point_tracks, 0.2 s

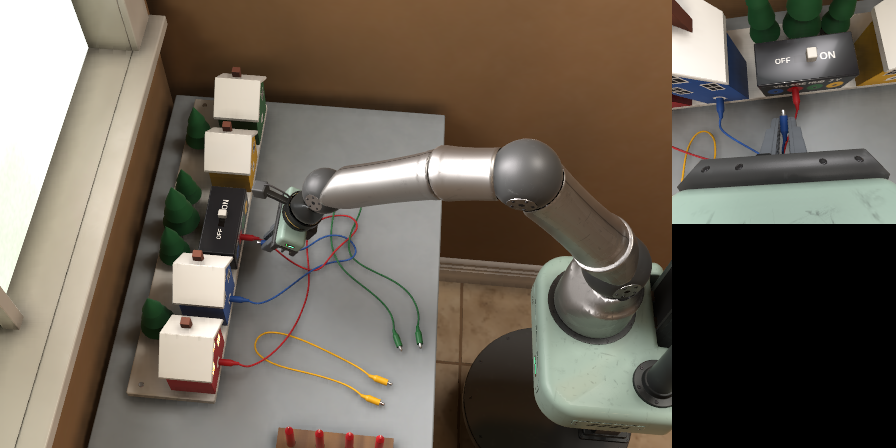R -125 33 1565, -48 40 78, 13 -85 51, 11. Camera 1441, 0 -51 -86
0: (296.9, 214.7, 1.471)
1: (267.4, 247.6, 1.557)
2: (270.1, 233.4, 1.573)

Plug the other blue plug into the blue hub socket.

0: (294.0, 221.8, 1.481)
1: (265.2, 252.7, 1.569)
2: (266.7, 243.5, 1.579)
